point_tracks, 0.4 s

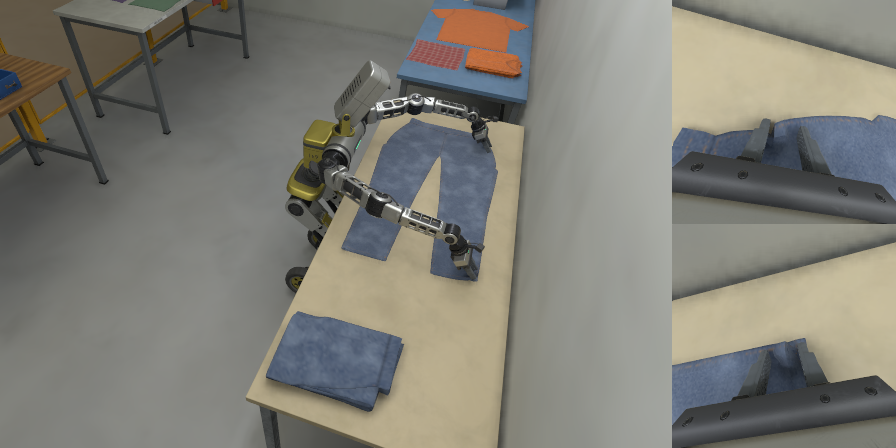R 533 186 1791, 53 72 46, -32 67 -67, 38. L 785 -391 2369, 53 72 45, -32 66 -68, 38. Base. Camera 2205, 4 -70 -72
0: (460.0, 249.5, 1.736)
1: (473.4, 265.4, 1.810)
2: (471.6, 276.4, 1.771)
10: (478.7, 127.9, 2.315)
11: (487.4, 150.0, 2.349)
12: (488.4, 143.7, 2.389)
base: (0.000, 0.000, 0.000)

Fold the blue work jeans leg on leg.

0: (460.1, 249.4, 1.742)
1: (472.7, 266.9, 1.812)
2: (471.5, 274.5, 1.785)
10: (478.7, 129.4, 2.314)
11: (487.2, 150.6, 2.356)
12: (488.0, 146.0, 2.384)
